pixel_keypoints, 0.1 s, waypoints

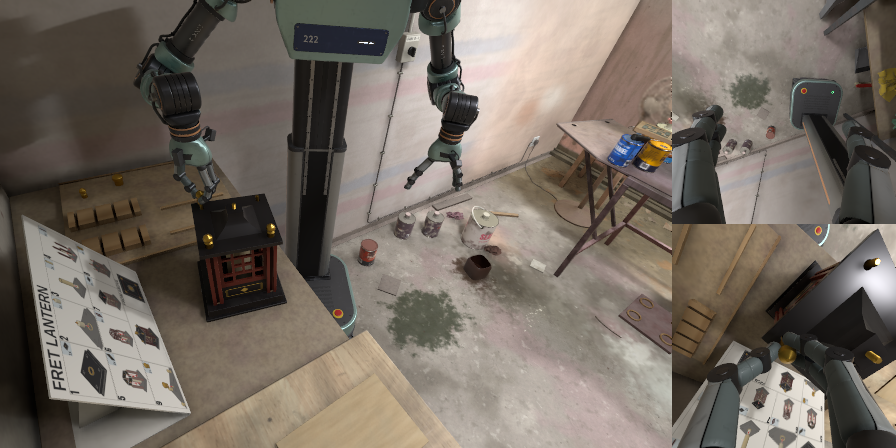R -311 -68 861, -6 75 66, 94 26 -21, 4, tips 0 -11 145, 12 7 146, -12 12 146. L 280 -113 1089, -11 73 67, -98 2 -18, 126, tips 0 75 145, 12 -74 147, -12 -74 147. Base. Camera 1669, 11 -74 -67

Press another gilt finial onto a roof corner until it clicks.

R352387503360454502367457504t500510496i500495498m500489495 L608386500572440500619440500 B500500500
